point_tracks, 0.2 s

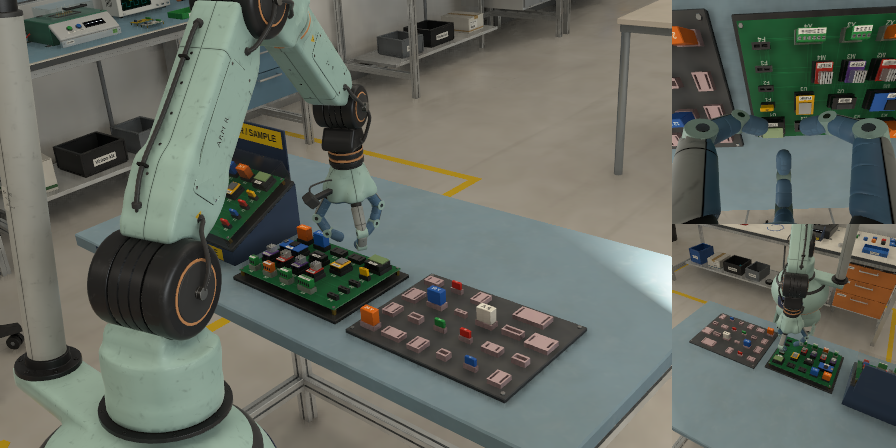R 34 30 1479, 10 89 44, -24 -41 88, 40, tips 0 -28 133, 24 14 133, -25 14 133. Base. Camera 740, -9 -90 -43
0: (347.6, 178.1, 1.427)
1: (358.5, 247.3, 1.453)
2: (350.0, 232.9, 1.506)
3: (0.000, -0.028, 0.133)
4: (0.024, 0.014, 0.133)
5: (-0.025, 0.014, 0.133)
base: (0.000, 0.000, 0.000)

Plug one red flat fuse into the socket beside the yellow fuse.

0: (355.4, 178.7, 1.421)
1: (366.3, 248.1, 1.448)
2: (357.5, 233.9, 1.500)
5: (-0.024, 0.014, 0.132)
